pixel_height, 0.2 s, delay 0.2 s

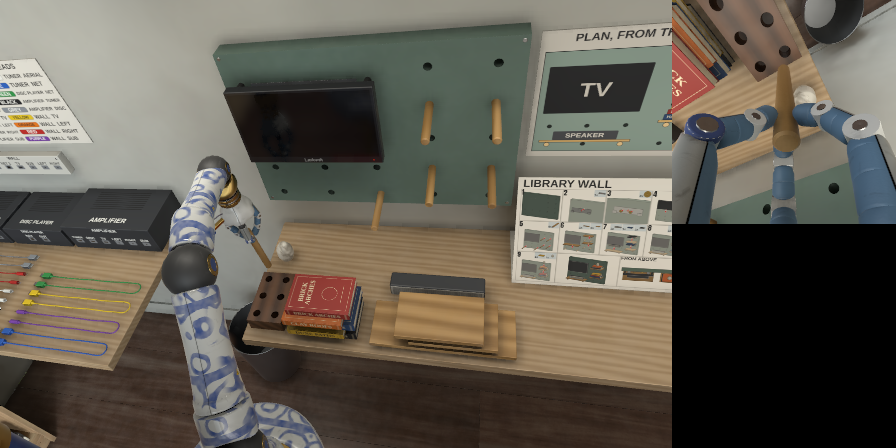R -405 931 861, 2 100 8, -31 -7 95, 13, tips 0 -14 145, 15 8 145, -12 6 145. Base. Camera 1186, -13 73 67, 98 18 0

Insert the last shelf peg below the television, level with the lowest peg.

R253235249539552505487t500518490i477487484m523488484
